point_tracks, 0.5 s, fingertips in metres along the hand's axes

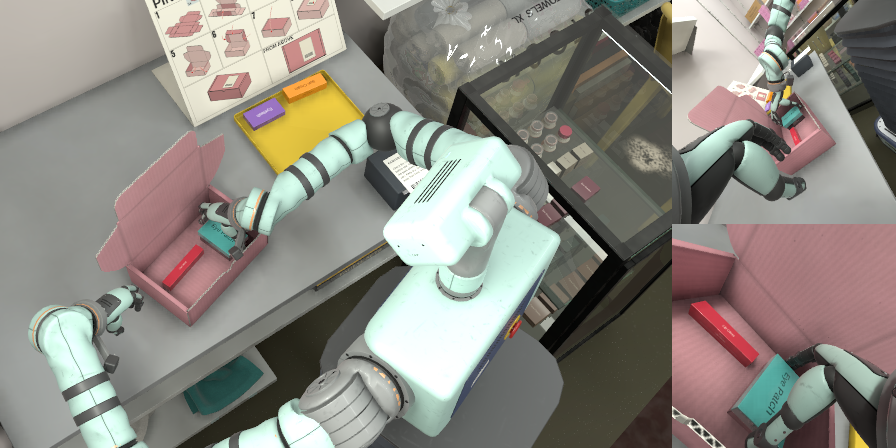R -231 18 1634, -7 48 87, -80 -55 24, 81, tips 13 -14 101, 17 90 104, 3 94 103. L -362 163 1403, -3 41 91, -45 81 -38, 34, tips 13 -16 104, 18 -63 105, 4 -63 105. Base. Camera 2340, 7 -48 -87
0: (217.3, 201.8, 1.529)
1: (240.0, 245.7, 1.621)
2: (201.9, 218.3, 1.646)
3 thumb: (0.013, -0.014, 0.101)
4 index: (0.017, 0.090, 0.104)
5 middle: (0.003, 0.094, 0.103)
10: (111.1, 293.7, 1.293)
11: (117.9, 329.9, 1.392)
12: (135.0, 303.5, 1.413)
13 thumb: (0.013, -0.016, 0.104)
14 index: (0.018, -0.063, 0.105)
15 middle: (0.004, -0.063, 0.105)
base: (0.000, 0.000, 0.000)

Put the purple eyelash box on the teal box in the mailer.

0: (225.6, 178.3, 1.477)
1: (249.7, 223.4, 1.572)
2: (208.4, 197.4, 1.593)
3 thumb: (0.013, -0.014, 0.102)
4 index: (0.017, 0.092, 0.103)
5 middle: (0.003, 0.093, 0.104)
10: (111.1, 293.7, 1.293)
11: (117.8, 330.0, 1.392)
12: (135.0, 303.5, 1.413)
14 index: (0.017, -0.063, 0.105)
15 middle: (0.003, -0.062, 0.106)
